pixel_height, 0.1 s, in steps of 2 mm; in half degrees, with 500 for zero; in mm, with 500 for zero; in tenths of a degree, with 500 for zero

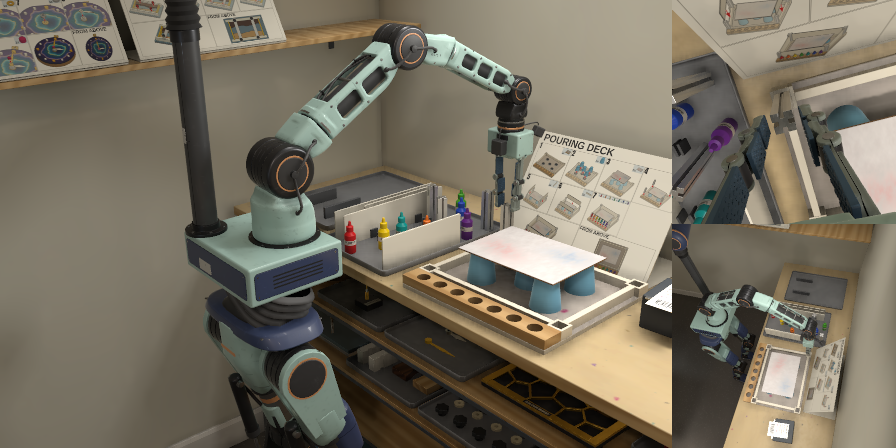R 403 653 1762, 0 100 1, 61 0 -79, 36. Base. Camera 1647, -1 37 93, 100 4 0

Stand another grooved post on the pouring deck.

R496188509500509500500 B500500500
